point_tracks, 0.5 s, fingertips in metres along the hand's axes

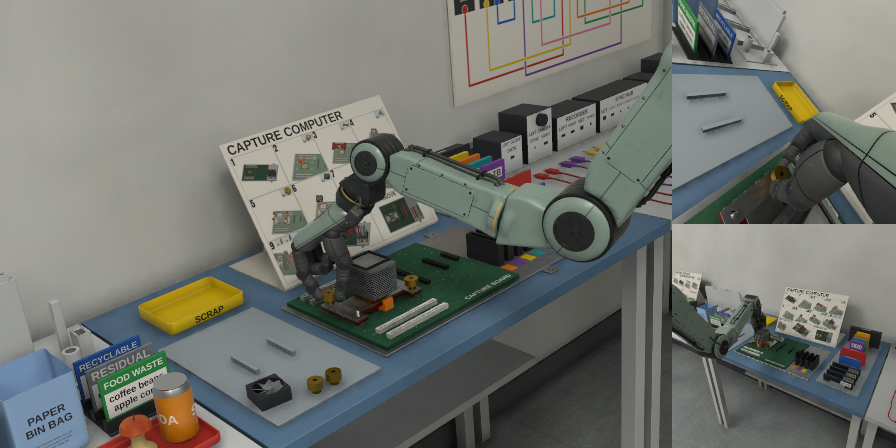R -13 115 1497, 17 92 36, -90 0 43, 9, tips 19 36 149, 22 74 150, 8 54 84, -14 50 75. Base. Camera 1493, -11 -93 -36
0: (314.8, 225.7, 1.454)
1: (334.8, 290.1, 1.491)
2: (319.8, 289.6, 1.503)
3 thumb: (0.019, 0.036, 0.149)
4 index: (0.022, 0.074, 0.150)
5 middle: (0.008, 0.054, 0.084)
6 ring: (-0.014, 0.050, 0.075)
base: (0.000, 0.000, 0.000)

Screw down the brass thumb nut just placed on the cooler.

0: (314.7, 225.6, 1.454)
1: (336.1, 290.1, 1.489)
2: (318.6, 289.5, 1.504)
3 thumb: (0.009, 0.034, 0.149)
4 index: (0.031, 0.076, 0.150)
5 middle: (0.008, 0.054, 0.083)
